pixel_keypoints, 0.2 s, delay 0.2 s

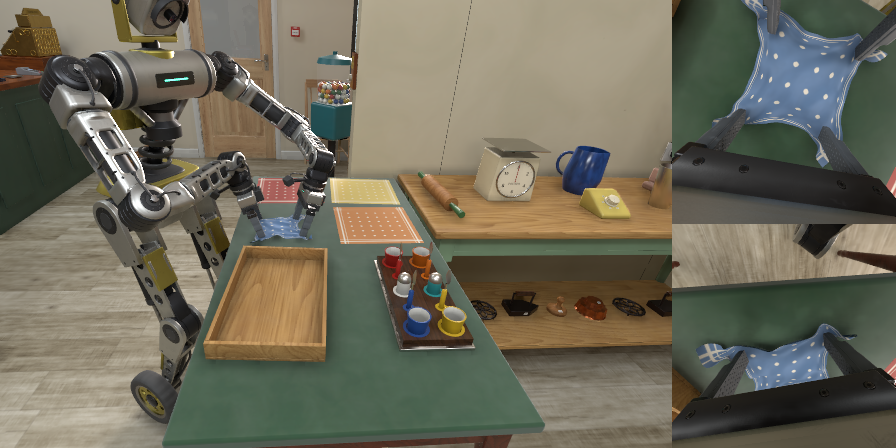R -233 2 1112, 26 82 52, -25 -46 85, 105. L -111 -1 1129, -34 87 36, -28 -46 85, 102. Base. Camera 543, 4 -89 -46

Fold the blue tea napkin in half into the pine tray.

R408452502425517502422489502 L475449503460488500466513507 B500500500
